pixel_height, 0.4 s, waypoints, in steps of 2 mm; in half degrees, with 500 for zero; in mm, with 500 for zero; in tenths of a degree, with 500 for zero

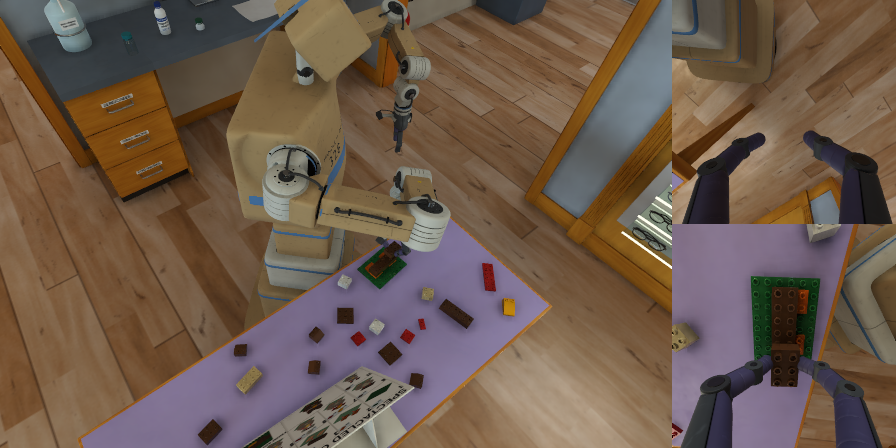R 193 1076 707, 1 100 0, -69 1 73, 25, tips 0 -20 145, 0 22 146. L 242 1055 1155, 0 100 0, 1 0 100, 43, tips 0 31 146, 0 -29 147. Base. Camera 1861, 2 80 60, 100 -2 0

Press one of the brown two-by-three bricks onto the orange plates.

R391249392500500500485t500528486i500459477 L395142403500500500501t500500500i500500500 B500500500
